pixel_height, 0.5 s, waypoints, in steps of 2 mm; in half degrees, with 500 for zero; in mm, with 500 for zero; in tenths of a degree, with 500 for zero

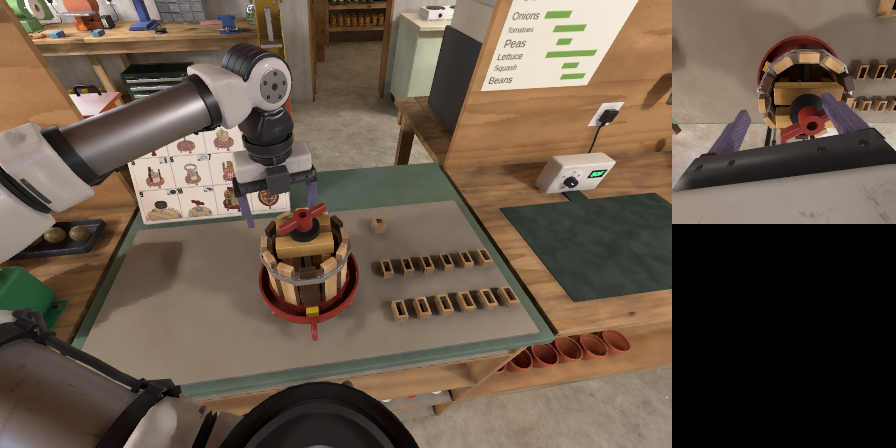R -97 346 364, -1 100 0, 94 1 35, 100. Base. Camera 1469, 0 72 70, 100 0 0

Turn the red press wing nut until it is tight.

R285241561500473500501 B500500500
